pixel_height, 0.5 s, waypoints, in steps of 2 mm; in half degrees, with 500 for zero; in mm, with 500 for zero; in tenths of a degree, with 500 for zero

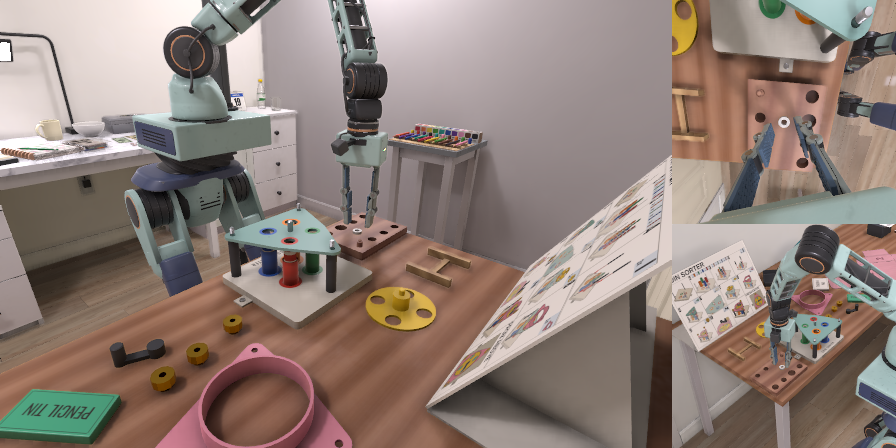R 57 313 758, 0 100 0, -94 0 35, 37. Base. Camera 1153, 1 40 91, 100 -2 0

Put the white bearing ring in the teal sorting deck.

R357221412500500500500 B500500500
